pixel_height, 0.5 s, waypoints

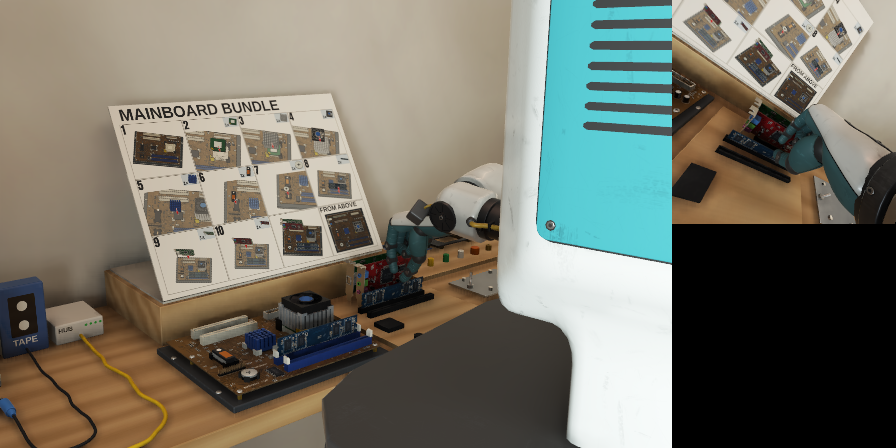R 106 369 1102, -17 95 24, -55 -30 78, 3, tips 15 34 124, 16 60 125, 6 43 74, -10 40 66, -22 39 59. Base. Camera 432, 0 26 97, 100 -1 0

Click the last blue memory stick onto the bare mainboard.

R399283040500500500501t499500500i500500500m500500499r500500500l501500499 B500500500
